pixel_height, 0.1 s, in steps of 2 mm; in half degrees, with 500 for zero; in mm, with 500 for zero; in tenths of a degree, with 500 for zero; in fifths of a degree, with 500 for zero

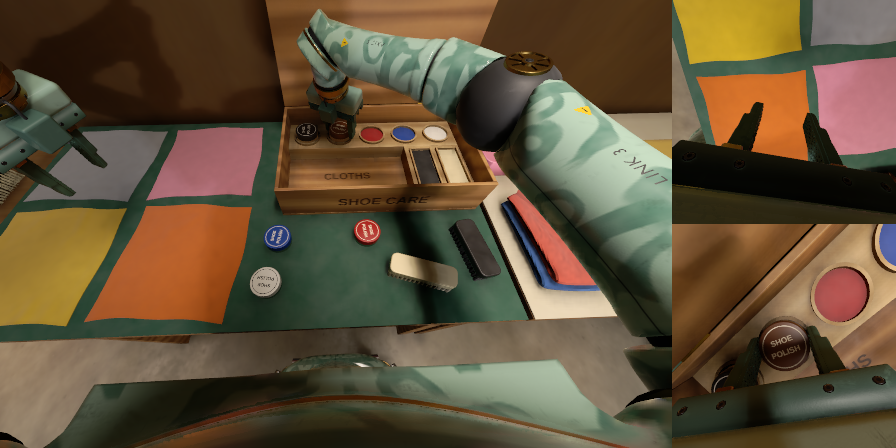R 11 374 494, 14 95 27, 89 0 -46, 54. L -391 257 237, -21 98 6, 31 1 95, 50. Base. Head -3 60. Camera 1199, 0 87 50, 100 0 0

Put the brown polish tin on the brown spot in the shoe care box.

R339128412500500500510 L078172471 B500500500 E500500
